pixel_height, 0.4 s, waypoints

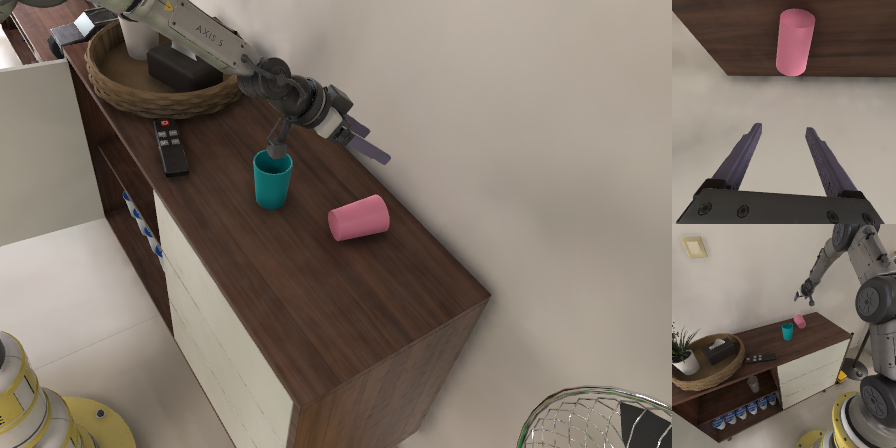R 134 587 739, 73 62 29, -40 5 91, 64. Camera 1089, 9 72 68, 99 -13 0

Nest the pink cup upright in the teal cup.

R379154481495503509516
